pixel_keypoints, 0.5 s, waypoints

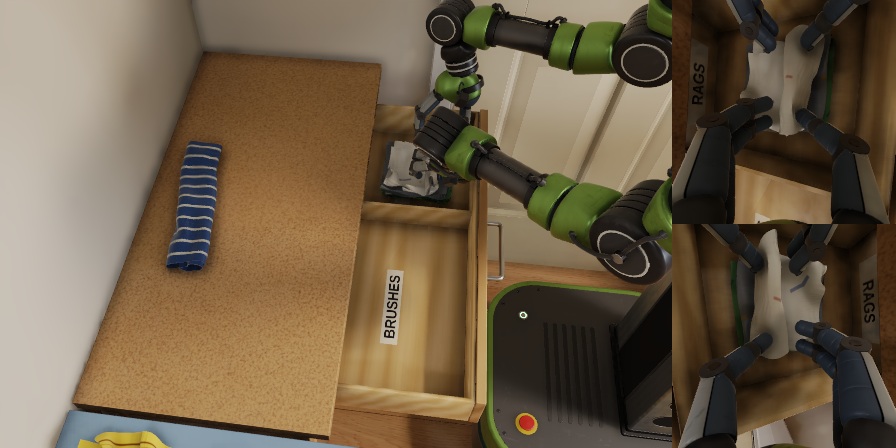R 195 -173 1305, -36 79 49, -93 -30 -20, 24, tips 0 -21 146, 12 20 147, -12 20 146. L 184 -100 1254, -23 7 97, 93 30 20, 25, tips 0 22 146, 12 -20 146, -12 -20 146. Base. Camera 1697, -3 -57 -82

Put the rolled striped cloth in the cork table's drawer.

R636247447604331446588317441t500500500i500501500m500500500 L634363443602383444586368439t500501500i500500500m500500500
